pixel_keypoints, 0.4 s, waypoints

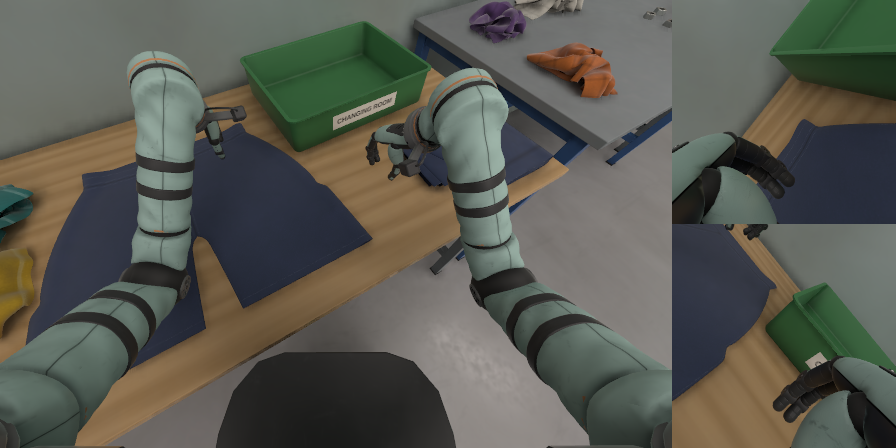R 91 -112 499, 0 49 87, -59 -70 40, 38, tips 12 14 104, 18 64 106, 4 64 105. L -244 -164 530, 0 50 87, 38 80 -47, 37, tips 12 -15 105, 18 -65 105, 4 -64 105. Base. Head 0 48. Camera 480, 0 -50 -87

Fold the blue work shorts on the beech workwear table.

R532410482535489486517459486t500501500i500500500 L374265703397351671392330662t500500500i500500500 B500500500 E500500
